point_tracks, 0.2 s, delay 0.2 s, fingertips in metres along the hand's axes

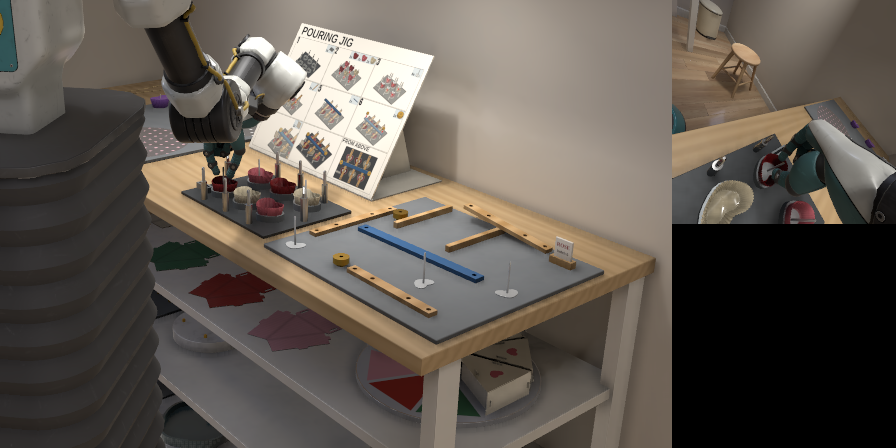R -216 -104 1793, -8 90 42, -94 -20 26, 5, tips 15 32 125, 16 61 125, 7 44 72, -10 41 64, -22 40 57. Base. Camera 1447, 1 -92 -38
0: (224.3, 108.9, 1.743)
1: (228.3, 170.0, 1.790)
2: (216.4, 167.6, 1.796)
3 thumb: (0.015, 0.032, 0.125)
4 index: (0.016, 0.061, 0.125)
5 middle: (0.007, 0.044, 0.072)
6 ring: (-0.010, 0.041, 0.064)
7 little: (-0.022, 0.040, 0.057)
base: (0.000, 0.000, 0.000)

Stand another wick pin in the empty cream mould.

0: (224.4, 101.0, 1.736)
1: (228.3, 162.5, 1.783)
2: (216.6, 160.1, 1.789)
3 thumb: (0.015, 0.033, 0.124)
4 index: (0.015, 0.061, 0.126)
5 middle: (0.007, 0.044, 0.074)
6 ring: (-0.010, 0.040, 0.066)
7 little: (-0.022, 0.039, 0.059)
